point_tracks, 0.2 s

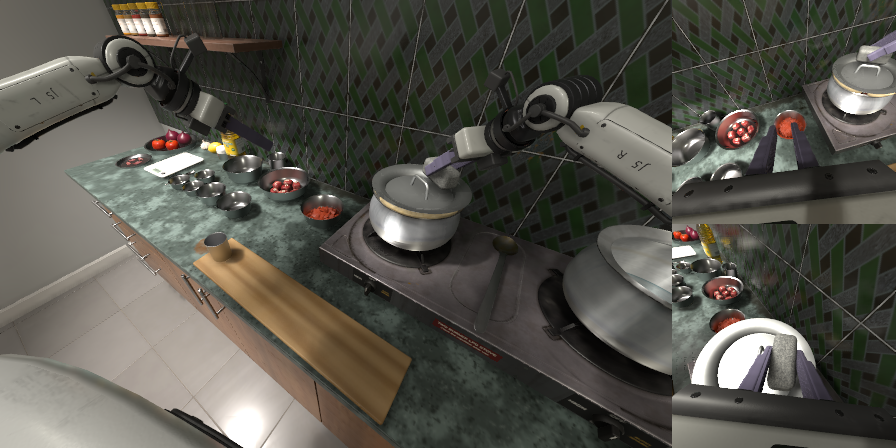R 248 -132 569, -18 10 98, 97 -16 20, 44. L -175 -194 570, 53 17 83, 71 46 -54, 27. Base. Head 23 40. Camera 548, 0 -76 -65
0: (478.2, 146.7, 0.452)
1: (427.5, 168.9, 0.563)
2: (451.1, 165.8, 0.575)
10: (213.6, 113.7, 0.470)
11: (267.0, 144.2, 0.557)
12: (256.4, 138.8, 0.582)
base: (0.000, 0.000, 0.000)
head: (0.404, 0.701)

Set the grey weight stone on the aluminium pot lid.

0: (475.7, 152.6, 0.459)
1: (427.9, 173.0, 0.571)
2: (447.6, 170.4, 0.581)
10: (213.3, 113.6, 0.469)
11: (266.8, 144.1, 0.556)
12: (256.2, 138.7, 0.582)
